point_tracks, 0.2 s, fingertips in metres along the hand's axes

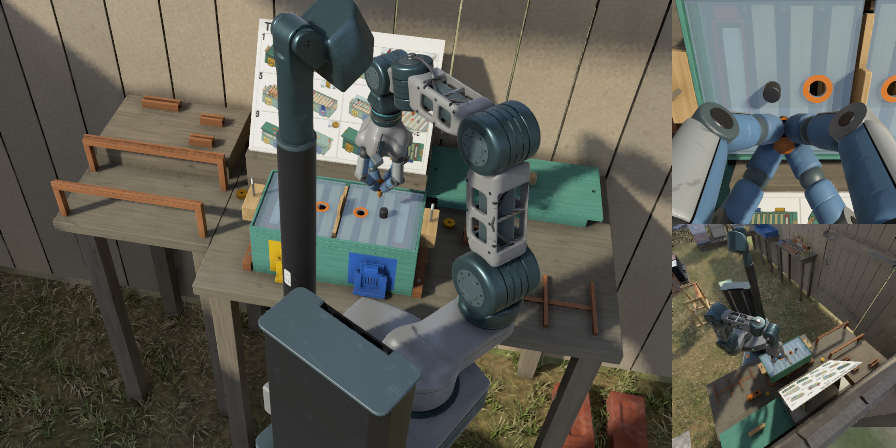R 92 -87 1518, -2 71 71, -56 -59 58, 9, tips 0 -13 156, 14 0 157, 0 15 157, -14 0 157. Base. Camera 1223, 2 -71 -70
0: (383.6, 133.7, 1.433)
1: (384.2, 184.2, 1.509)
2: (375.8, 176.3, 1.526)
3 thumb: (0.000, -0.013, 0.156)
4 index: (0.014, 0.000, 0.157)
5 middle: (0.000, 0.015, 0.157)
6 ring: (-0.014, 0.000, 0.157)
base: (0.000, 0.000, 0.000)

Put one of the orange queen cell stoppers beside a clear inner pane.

0: (366.7, 142.0, 1.439)
1: (366.5, 190.7, 1.518)
2: (360.9, 185.2, 1.529)
3 thumb: (0.000, 0.008, 0.143)
4 index: (-0.018, 0.000, 0.135)
5 middle: (0.000, -0.017, 0.134)
6 ring: (0.017, 0.000, 0.135)
